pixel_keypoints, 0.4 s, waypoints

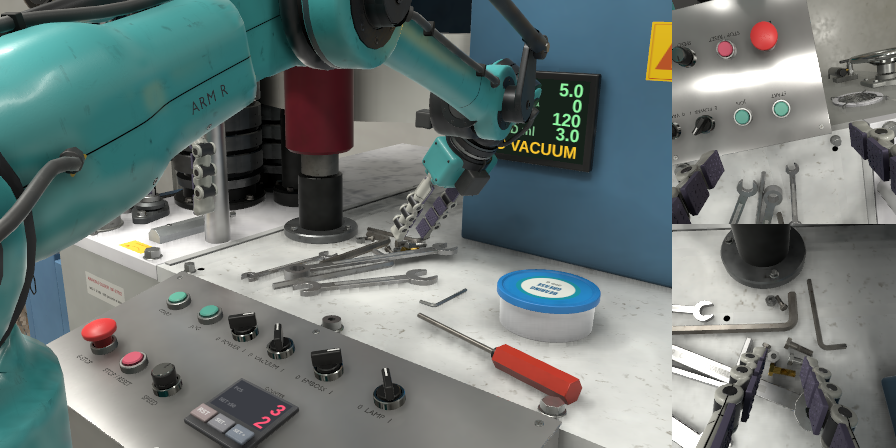R 117 3 1040, -37 65 66, 84 -7 54, 36. L -200 -24 855, 1 96 29, -74 -19 65, 116. Camera 354, -1 -96 -29

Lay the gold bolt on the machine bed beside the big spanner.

R616435506562521505591516505 L329321500305455500370484500
